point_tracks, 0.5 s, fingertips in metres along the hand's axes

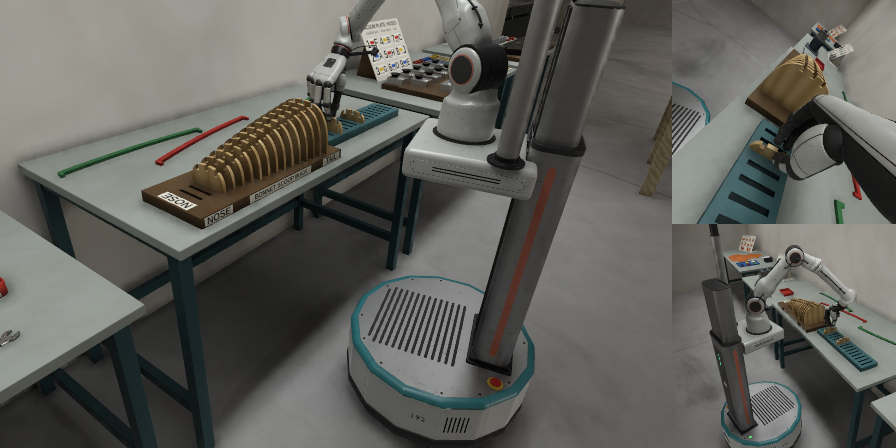R -22 -381 1590, -5 86 51, -56 40 -73, 16, tips 21 48 177, 34 85 178, 9 85 178, -14 58 94, -30 55 85. Base. Camera 1381, 6 -86 -51
0: (330.1, 77.4, 1.528)
1: (331.6, 111.7, 1.603)
2: (325.6, 114.0, 1.576)
3 thumb: (0.021, 0.048, 0.177)
4 index: (0.034, 0.085, 0.178)
5 middle: (0.009, 0.085, 0.178)
6 ring: (-0.014, 0.058, 0.094)
7 little: (-0.030, 0.055, 0.085)
base: (0.000, 0.000, 0.000)

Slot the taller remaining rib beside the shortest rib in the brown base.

0: (330.0, 80.5, 1.533)
1: (330.1, 115.0, 1.602)
2: (326.8, 116.3, 1.587)
3 thumb: (0.021, 0.054, 0.177)
4 index: (0.034, 0.076, 0.178)
5 middle: (0.009, 0.077, 0.178)
7 little: (-0.030, 0.056, 0.084)
